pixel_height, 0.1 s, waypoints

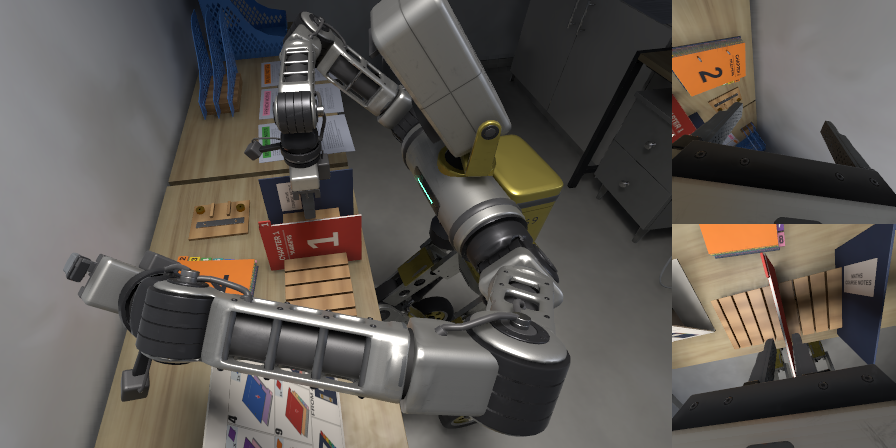R -80 530 535, 0 100 0, -12 0 99, 24. L -290 398 281, -67 49 55, -63 -77 -9, 110. Base. Camera 728, -4 74 68, 100 5 0

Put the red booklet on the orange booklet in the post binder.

R309222152500500500500 L124279330500500500500 B500500500
